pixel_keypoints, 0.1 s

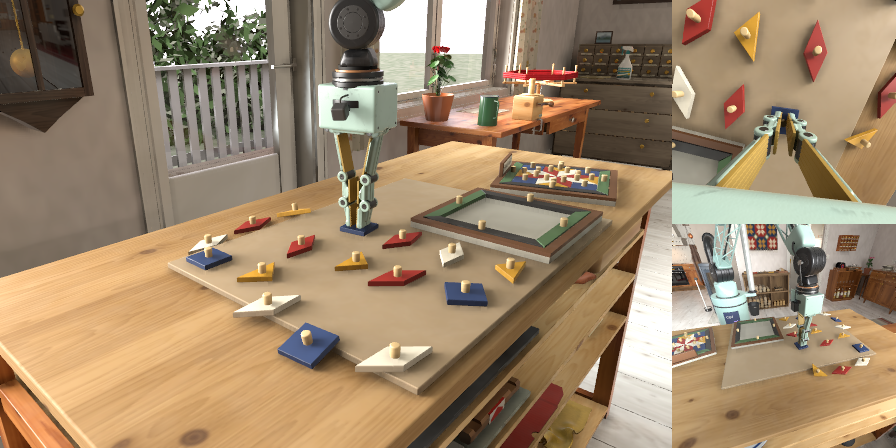R 42 -19 984, 2 94 34, -83 -18 53, 11. Camera 1198, -2 -94 -35

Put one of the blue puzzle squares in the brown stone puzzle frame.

R521386498526481501516477495
